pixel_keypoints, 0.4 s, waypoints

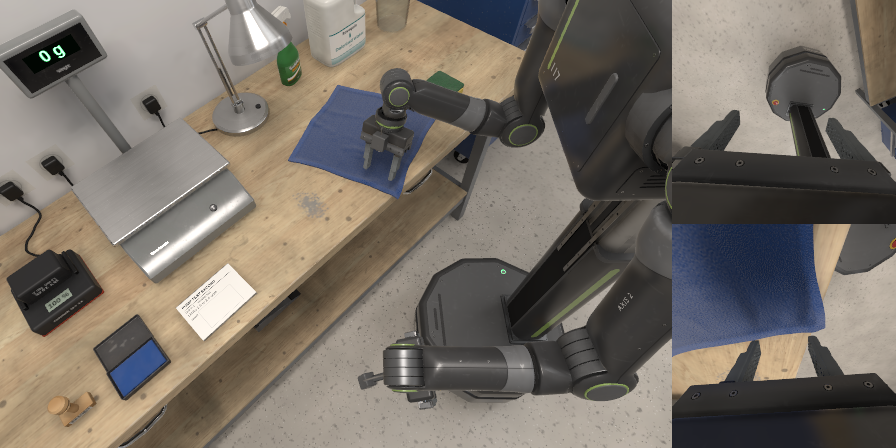R 107 -135 991, -10 71 69, 83 45 -34, 60. L 184 304 844, 35 33 88, -15 -90 40, 110. Camera 1743, -8 -51 -85

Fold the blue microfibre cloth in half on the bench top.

R549376528532432518553443530 L576713500579668500594765500
